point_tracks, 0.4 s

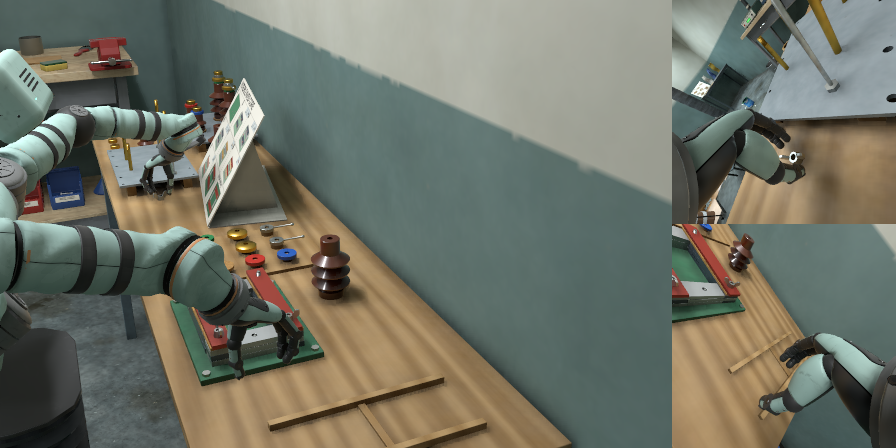R -97 181 944, 1 92 40, 80 -25 54, 53, tips 12 7 104, 18 72 105, 3 72 105. L -461 -90 1893, 1 92 40, 95 11 -30, 35, tips 13 -15 105, 17 -63 105, 3 -63 105. Base. Camera 1493, -2 -92 -40
0: (255.4, 279.8, 0.896)
1: (236.4, 370.8, 0.925)
2: (284.0, 351.1, 0.964)
3: (0.012, 0.007, 0.104)
4: (0.018, 0.072, 0.105)
5: (0.003, 0.072, 0.105)
10: (154.3, 145.1, 1.845)
11: (168.7, 190.0, 1.885)
12: (150.3, 187.9, 1.901)
13: (0.013, -0.015, 0.105)
14: (0.017, -0.063, 0.105)
15: (0.003, -0.063, 0.105)
base: (0.000, 0.000, 0.000)

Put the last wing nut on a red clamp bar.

0: (254.7, 279.5, 0.896)
1: (235.8, 370.5, 0.924)
2: (283.4, 350.9, 0.964)
3: (0.013, 0.007, 0.104)
10: (154.6, 149.7, 1.850)
11: (169.2, 194.4, 1.890)
12: (150.6, 192.2, 1.907)
